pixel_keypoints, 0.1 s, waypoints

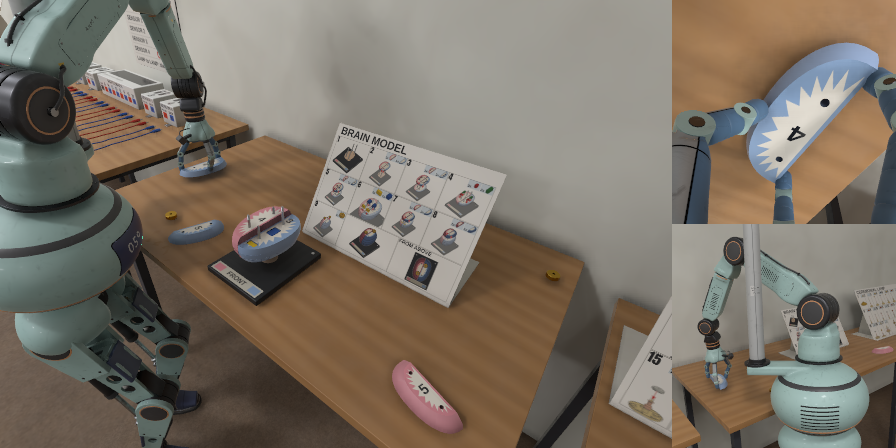R -428 -194 1207, 3 85 52, -71 -35 61, 99, tips 0 -24 147, 65 37 147, -65 37 147. Base. Camera 598, 4 -81 -58

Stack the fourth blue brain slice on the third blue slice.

R364333426381398432365386428t500516493i494487502m506487502 B499500500
